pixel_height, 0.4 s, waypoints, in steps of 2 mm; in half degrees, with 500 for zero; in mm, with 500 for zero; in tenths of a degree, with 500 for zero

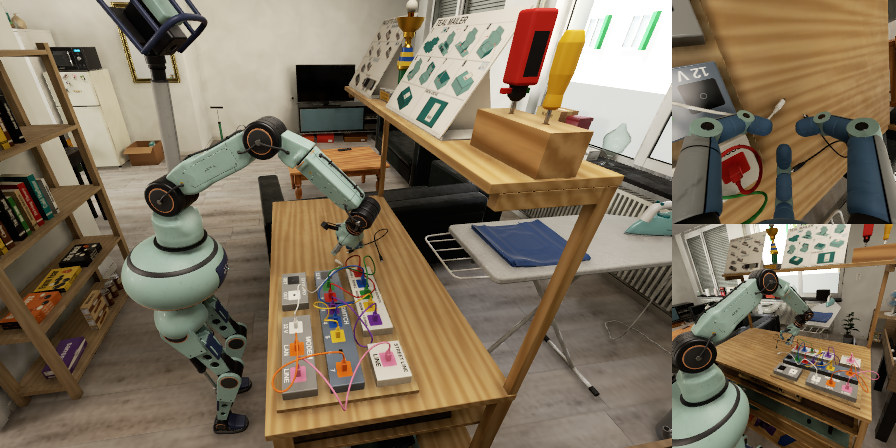R 22 637 945, -26 82 52, 60 -28 75, 29, tips 0 -23 133, 19 12 132, -20 11 133. Base. Camera 1580, 0 50 87, 100 0 0

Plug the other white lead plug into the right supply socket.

R342252444504489500499t500500500i501500500m501500499 B500500500
